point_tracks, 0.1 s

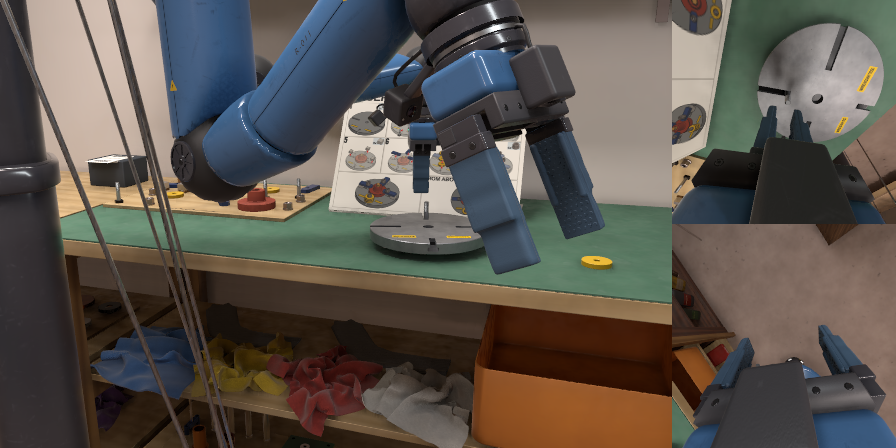R 142 6 409, 34 94 -7, -68 20 -70, 94. L 165 -76 1184, 2 96 26, -7 26 -96, 22. Base. Camera 337, -1 -97 -26
0: (483.3, 67.4, 0.417)
1: (581.2, 215.9, 0.449)
2: (506.3, 251.4, 0.368)
10: (420.9, 121.8, 1.153)
11: (420.3, 186.3, 1.164)
12: (419.0, 181.9, 1.205)
base: (0.000, 0.000, 0.000)

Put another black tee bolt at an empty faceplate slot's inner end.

0: (482.3, 66.9, 0.417)
1: (580.3, 215.3, 0.449)
2: (505.3, 250.7, 0.369)
10: (401.2, 117.2, 1.165)
11: (401.9, 181.3, 1.174)
12: (398.9, 176.7, 1.219)
